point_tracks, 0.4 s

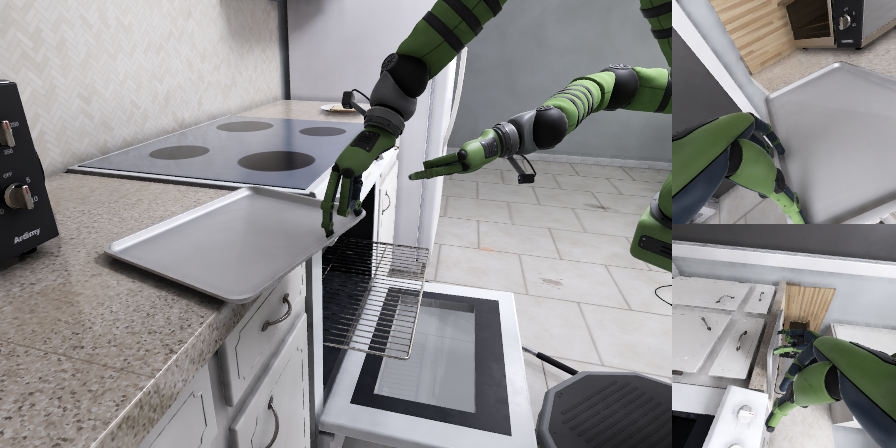R 163 -96 835, -83 23 51, -48 19 -86, 19, tips 16 16 147, 15 65 143, 6 35 80. L 16 -7 711, -13 88 46, 49 -35 80, 56, tips 15 9 144, 15 -91 144, 6 -33 81. Camera 1215, 0 -91 -40
0: (480.1, 154.6, 0.773)
1: (421.6, 172.9, 0.852)
2: (415.3, 174.7, 0.818)
3: (0.016, 0.016, 0.147)
4: (0.015, 0.065, 0.143)
5: (0.006, 0.035, 0.080)
10: (355.2, 149.4, 0.656)
11: (354.9, 211.0, 0.742)
12: (333.3, 226.6, 0.681)
13: (0.015, 0.009, 0.144)
14: (0.015, -0.091, 0.144)
15: (0.006, -0.033, 0.081)

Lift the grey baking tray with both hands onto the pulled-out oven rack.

0: (480.0, 154.7, 0.773)
1: (421.4, 173.0, 0.851)
2: (415.4, 174.7, 0.819)
3: (0.015, 0.016, 0.146)
5: (0.006, 0.034, 0.081)
10: (373.9, 149.6, 0.656)
11: (369.4, 212.9, 0.735)
12: (354.0, 224.9, 0.688)
13: (0.015, -0.004, 0.147)
14: (0.015, -0.075, 0.143)
15: (0.006, -0.033, 0.077)
